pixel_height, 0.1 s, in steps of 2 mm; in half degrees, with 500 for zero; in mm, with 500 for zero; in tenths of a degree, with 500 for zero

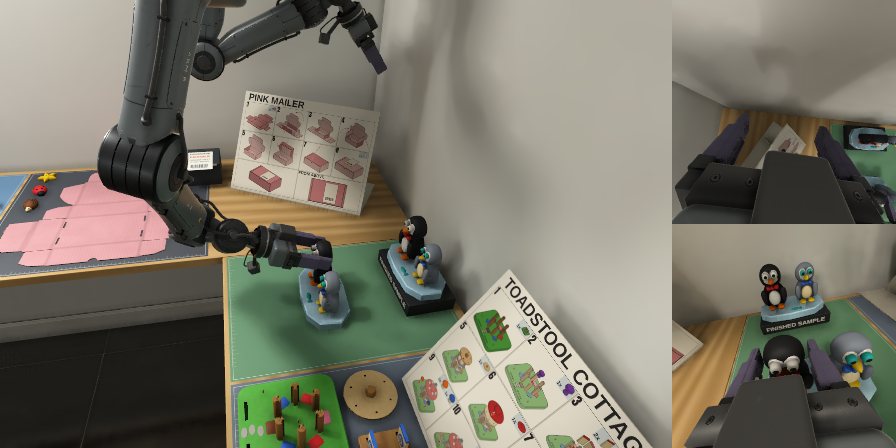R -3 630 753, 92 34 21, 22 0 -98, 63. L 123 334 1204, 55 83 9, 15 0 -99, 94. Base. Camera 1514, 3 59 81, 100 -5 0

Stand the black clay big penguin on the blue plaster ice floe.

R321251442500500500500 L375061590
